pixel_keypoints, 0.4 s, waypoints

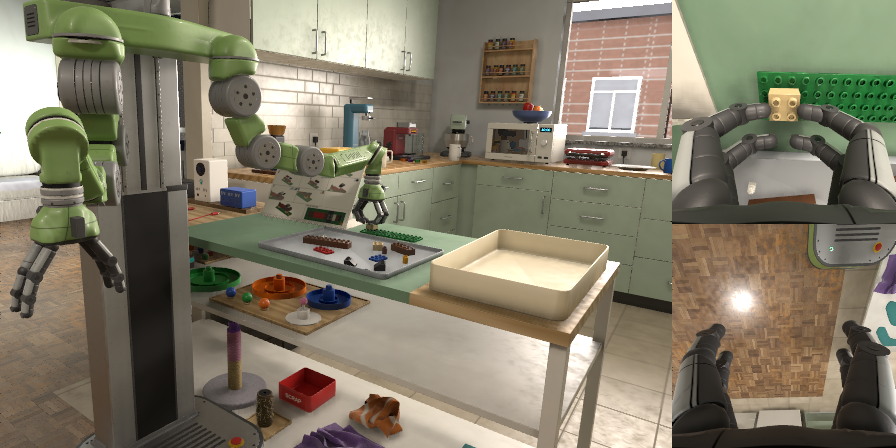R -433 114 813, -3 98 21, 61 -15 78, 126, tips 18 -74 147, 18 74 147, -18 74 147, -18 -74 147. L 121 3 1795, -5 98 18, 80 15 -58, 25, tips 18 20 132, 18 -21 131, -18 -14 129, -18 14 129. Base. Camera 407, 3 -98 -21

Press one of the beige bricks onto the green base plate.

R229497500187622500278587500 L534454501535504503528501499t500496498i500507497m500500500r500500500 B500500500
